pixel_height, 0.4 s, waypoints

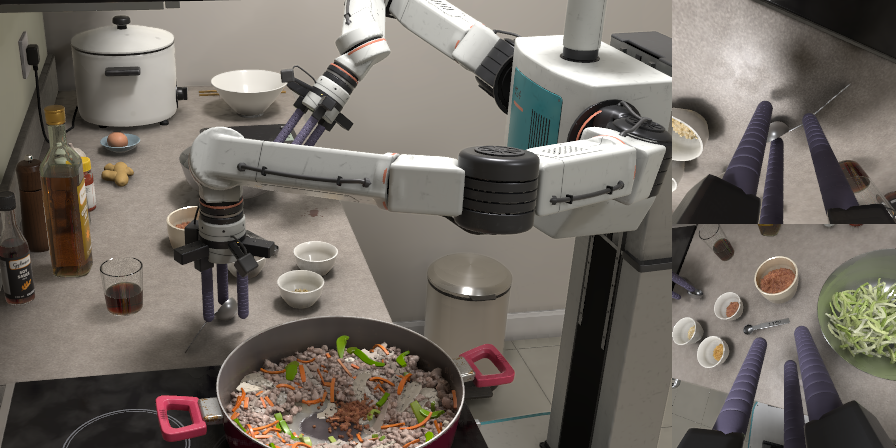R -78 639 1607, -56 74 -36, -78 -33 53, 40. L -156 742 1228, 0 100 0, -75 0 -66, 43. Camera 773, 1 44 90, 100 -2 0

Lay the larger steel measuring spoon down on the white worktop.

R286154134 L242311033500500500500
